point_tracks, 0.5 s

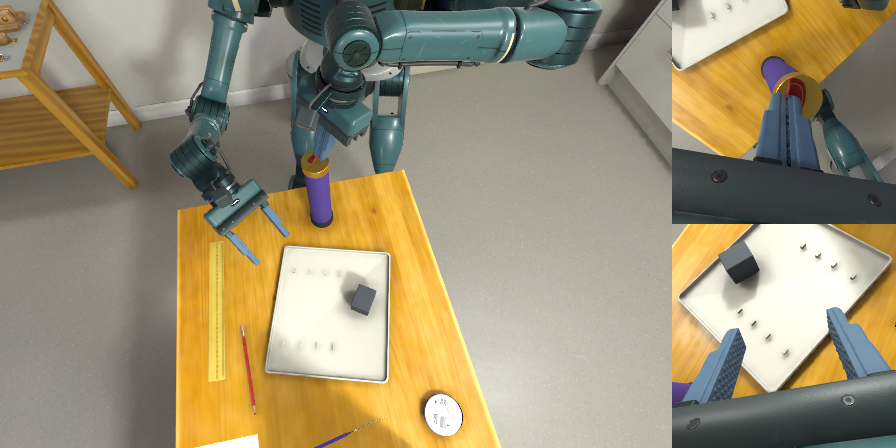R -131 41 691, 57 75 33, -68 66 -32, 68. L -24 -127 613, -21 50 84, -71 -67 22, 0. Base. Camera 778, -2 -45 -89
0: (226.5, 196.0, 0.652)
1: (284.1, 228.9, 0.705)
2: (250.7, 259.3, 0.677)
10: (335.8, 93.7, 0.512)
11: (316.9, 146.0, 0.615)
12: (325.1, 153.3, 0.610)
base: (0.000, 0.000, 0.000)

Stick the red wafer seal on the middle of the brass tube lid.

0: (226.2, 196.3, 0.652)
1: (283.9, 229.1, 0.705)
2: (250.5, 259.6, 0.677)
10: (332.3, 98.0, 0.535)
11: (313.6, 146.0, 0.639)
12: (320.9, 153.4, 0.635)
